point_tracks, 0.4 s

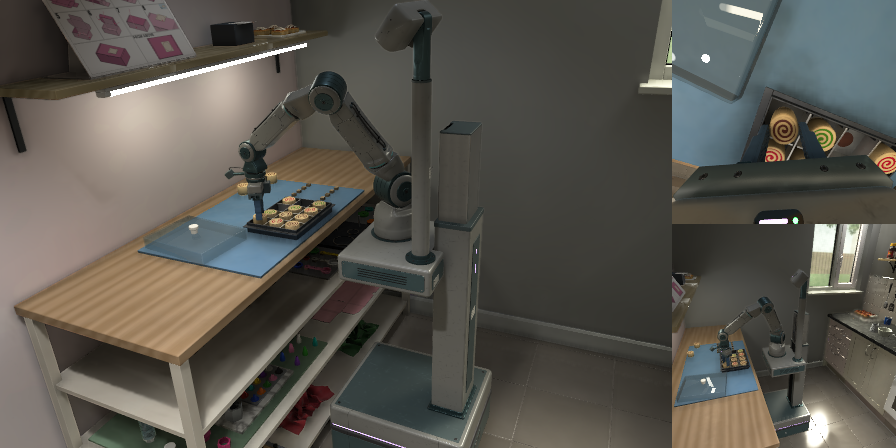R -258 -35 1878, 5 91 40, -1 -40 92, 42. Base. Camera 781, -6 -91 -40
0: (255.1, 179.3, 1.830)
1: (258.0, 216.2, 1.850)
2: (260.0, 209.2, 1.906)
base: (0.000, 0.000, 0.000)

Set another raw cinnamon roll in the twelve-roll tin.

0: (255.4, 182.0, 1.834)
1: (258.0, 219.4, 1.849)
2: (260.4, 211.1, 1.915)
